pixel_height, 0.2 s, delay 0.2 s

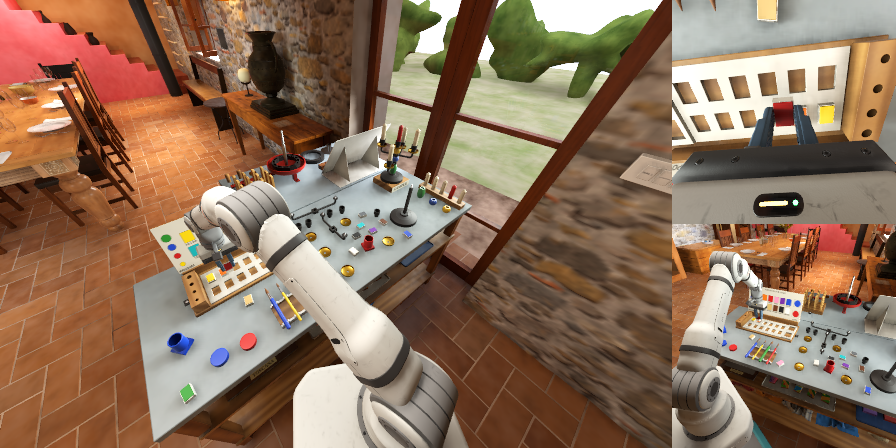R -390 659 484, 0 100 1, -80 1 -60, 25. Base. Camera 745, 0 68 73, 100 0 0

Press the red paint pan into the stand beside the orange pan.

R231259065500498500475
